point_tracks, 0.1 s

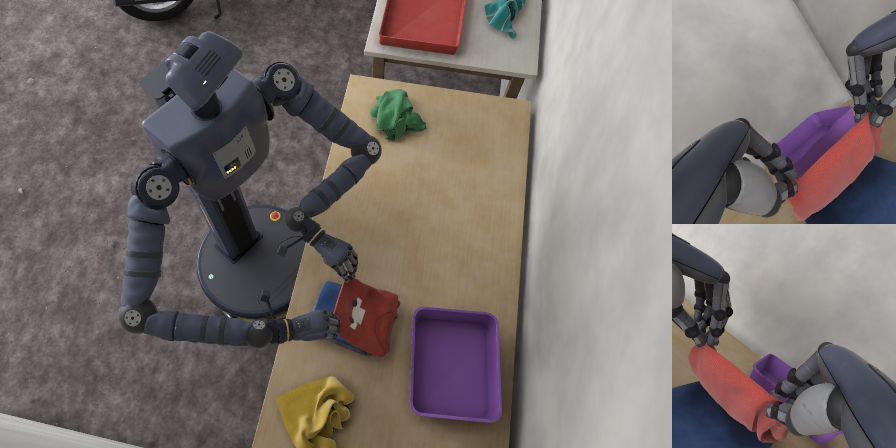R -7 271 1486, 60 19 78, 78 -37 -50, 0, tips 19 38 126, 22 54 127, 2 47 125, -12 47 122, -28 49 109. L 32 155 1543, 44 74 51, -64 -14 76, 0, tips 15 -39 124, 22 -51 126, 7 -52 126, -13 -46 122, -28 -49 109. Base. Camera 2382, -2 -45 -89
0: (305.1, 317.6, 1.392)
1: (329.8, 320.9, 1.491)
2: (335.4, 318.8, 1.481)
3: (0.019, 0.038, 0.126)
4: (0.022, 0.054, 0.127)
5: (0.002, 0.047, 0.125)
6: (-0.012, 0.047, 0.122)
7: (-0.028, 0.049, 0.109)
10: (327.5, 246.9, 1.482)
11: (343.8, 275.7, 1.550)
12: (348.4, 277.2, 1.535)
13: (0.015, -0.039, 0.124)
14: (0.022, -0.051, 0.126)
15: (0.007, -0.052, 0.126)
16: (-0.013, -0.046, 0.122)
17: (-0.028, -0.049, 0.109)
base: (0.000, 0.000, 0.000)

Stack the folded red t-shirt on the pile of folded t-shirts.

0: (304.0, 317.5, 1.396)
1: (328.8, 320.7, 1.494)
2: (334.3, 318.7, 1.484)
3: (0.020, 0.077, 0.105)
4: (0.018, 0.029, 0.115)
5: (0.005, 0.040, 0.119)
7: (-0.028, 0.048, 0.109)
10: (326.5, 246.9, 1.486)
11: (342.9, 275.7, 1.554)
12: (347.4, 277.1, 1.539)
13: (0.020, -0.071, 0.107)
14: (0.019, -0.031, 0.116)
15: (0.005, -0.040, 0.120)
17: (-0.028, -0.050, 0.109)
